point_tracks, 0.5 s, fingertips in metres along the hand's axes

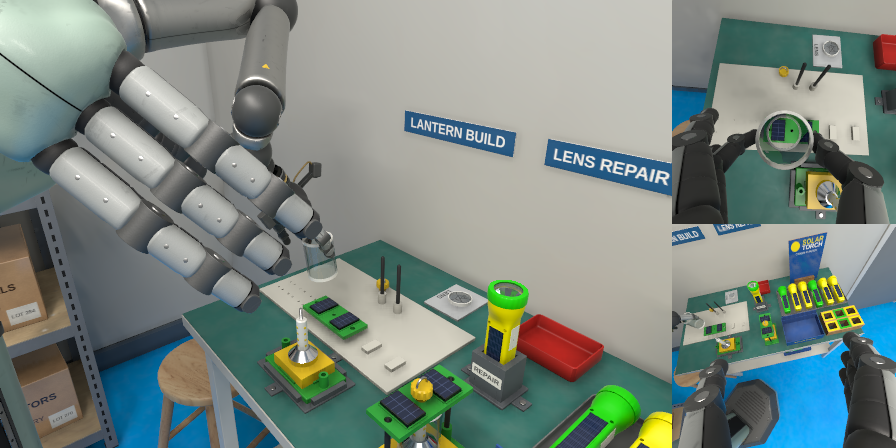R -71 -15 292, 60 52 61, 48 37 -79, 126, tips 0 -75 145, 23 74 147, 0 74 147, -23 74 147. L -38 38 928, 44 66 61, 60 29 -74, 53, tips 0 36 145, 23 -80 145, 0 -34 146, -23 -80 145. Base. Camera 587, -2 -91 -41
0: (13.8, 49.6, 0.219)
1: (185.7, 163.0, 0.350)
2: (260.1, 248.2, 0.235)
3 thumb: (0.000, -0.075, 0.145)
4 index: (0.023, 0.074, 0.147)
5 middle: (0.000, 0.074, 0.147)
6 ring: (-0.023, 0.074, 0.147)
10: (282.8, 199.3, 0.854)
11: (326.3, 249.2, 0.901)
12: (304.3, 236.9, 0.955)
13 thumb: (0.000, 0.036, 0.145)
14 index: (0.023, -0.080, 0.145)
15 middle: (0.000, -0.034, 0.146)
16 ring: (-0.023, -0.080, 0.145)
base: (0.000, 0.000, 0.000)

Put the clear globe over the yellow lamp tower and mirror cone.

0: (8.5, 51.1, 0.217)
1: (183.6, 164.4, 0.348)
2: (257.7, 251.4, 0.232)
10: (267.5, 203.5, 0.725)
11: (310.9, 263.5, 0.778)
12: (291.1, 250.3, 0.820)
13 thumb: (0.000, 0.027, 0.144)
14 index: (0.023, -0.079, 0.145)
15 middle: (0.000, -0.020, 0.144)
16 ring: (-0.023, -0.079, 0.145)
